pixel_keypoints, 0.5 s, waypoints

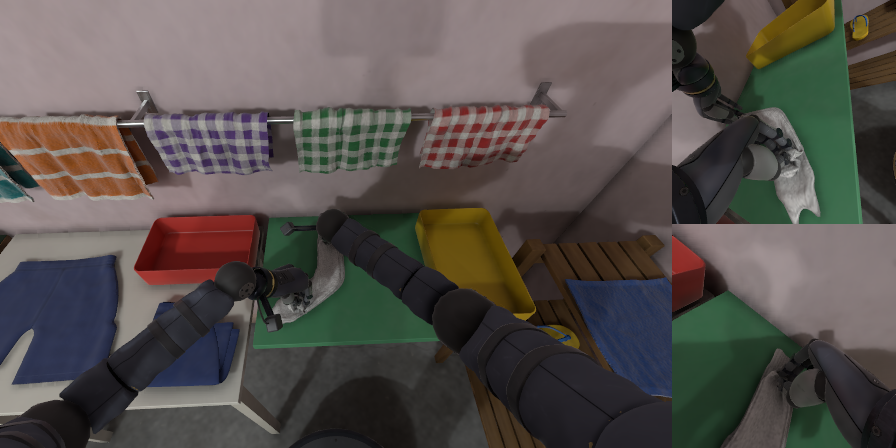R -24 49 863, 0 64 77, -5 -77 64, 0, tips 15 46 121, 17 58 125, 3 54 124, -12 51 122, -28 53 109. L -91 191 745, 0 64 77, -80 46 -38, 0, tips 15 -50 120, 26 -56 126, 4 -56 126, -12 -49 122, -28 -51 109. Base. Head 0 50. Camera 1534, 0 -64 -77

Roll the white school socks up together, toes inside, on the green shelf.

R489481505491530500490516509t499484504i504503500m501508502r500510500l501510500 L454580498454623495466611502t500521505i495494500m500495499r500488500l500489500 B500500500 E501500
